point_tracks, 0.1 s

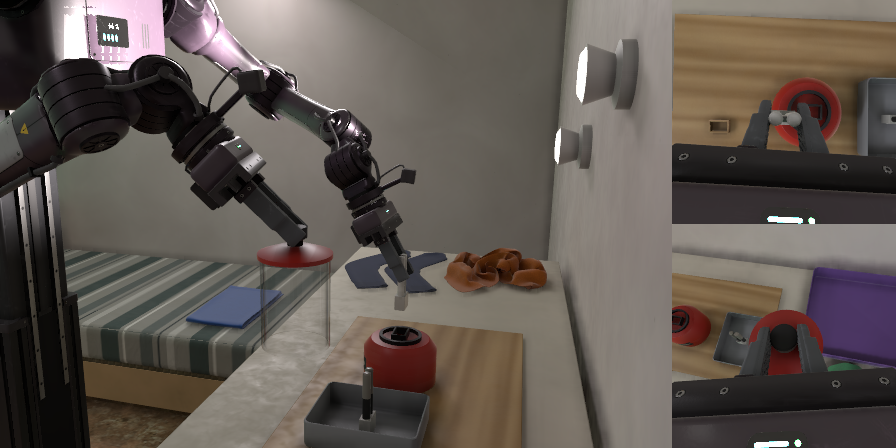R -48 6 699, 71 70 14, -3 22 -98, 27. L 118 83 1089, 47 88 2, -35 20 -92, 26. Camera 1285, 0 -98 -22
0: (213.9, 152.5, 0.682)
1: (294.2, 224.2, 0.722)
2: (290.3, 233.6, 0.676)
10: (370.7, 209.5, 1.086)
11: (399.5, 274.0, 1.068)
12: (406.0, 266.8, 1.110)

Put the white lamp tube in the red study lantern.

0: (213.4, 152.4, 0.682)
1: (292.7, 226.6, 0.708)
2: (291.1, 230.7, 0.689)
10: (369.3, 216.4, 1.051)
11: (401.0, 281.0, 1.044)
12: (403.9, 277.6, 1.062)
